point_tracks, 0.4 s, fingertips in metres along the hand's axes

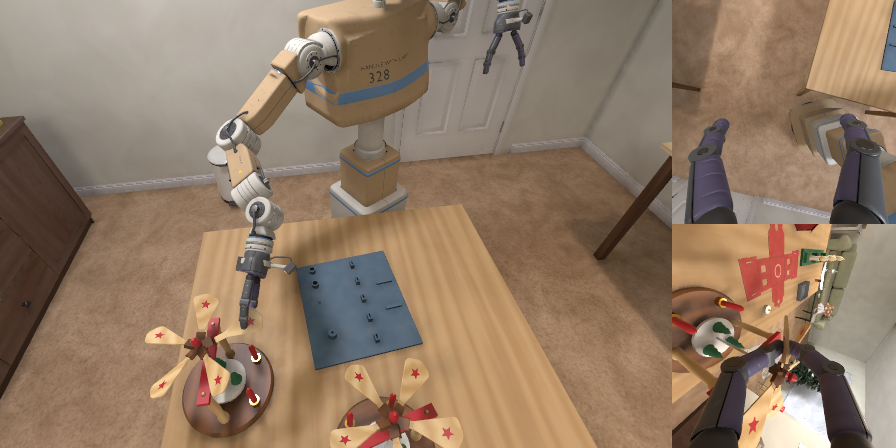R -189 204 730, -12 96 -25, 3 -25 -97, 0, tips 0 -6 145, 0 7 146. L 539 -507 1116, 15 89 44, -91 29 -28, 126, tips 0 75 146, 0 -74 147. Base. Camera 920, -3 -70 -71
0: (254.9, 263.9, 0.761)
1: (245.7, 320.5, 0.740)
2: (243.5, 320.7, 0.721)
3 thumb: (0.000, -0.006, 0.145)
4 index: (0.000, 0.007, 0.146)
10: (506.2, 21.8, 1.063)
11: (485.5, 68.3, 1.095)
12: (521.0, 60.9, 1.136)
13 thumb: (0.000, 0.075, 0.146)
14 index: (0.000, -0.074, 0.147)
base: (0.000, 0.000, 0.000)

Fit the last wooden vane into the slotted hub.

0: (252.7, 265.5, 0.761)
1: (242.4, 322.0, 0.740)
2: (240.0, 322.2, 0.721)
3 thumb: (0.000, 0.008, 0.138)
4 index: (0.000, -0.016, 0.134)
10: (506.2, 21.7, 1.063)
11: (485.5, 68.2, 1.095)
12: (521.0, 60.9, 1.136)
